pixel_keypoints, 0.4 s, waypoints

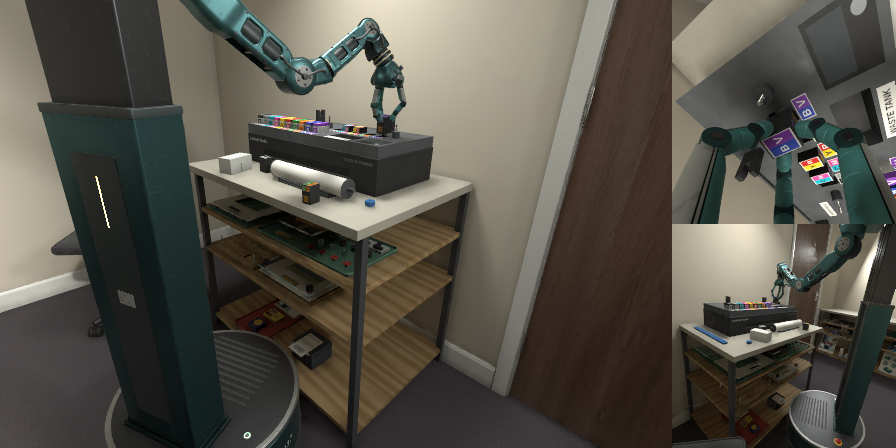R 154 -340 1124, 0 86 50, -97 -13 22, 30, tips 0 -22 152, 19 11 151, -21 12 152. Base. Camera 1107, 2 -92 -38

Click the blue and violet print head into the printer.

R550279501552341503542339500t500512495i490493496m512488493 B500500500
